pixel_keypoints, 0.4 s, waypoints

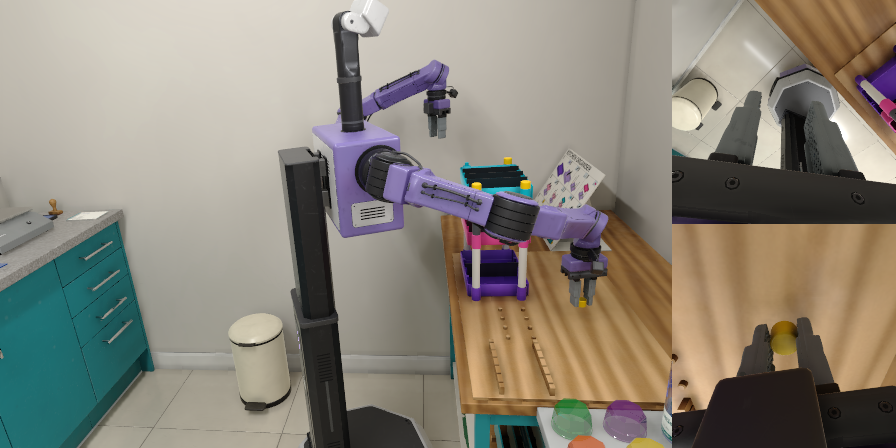R 630 195 1293, 9 94 33, 99 -10 2, 24. L 363 -321 1800, 9 94 34, 43 27 -86, 40. Base. Camera 1550, -9 -94 -33

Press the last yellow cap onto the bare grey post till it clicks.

R745547501738611501746610501 L599314501605366501595363501 B500500500
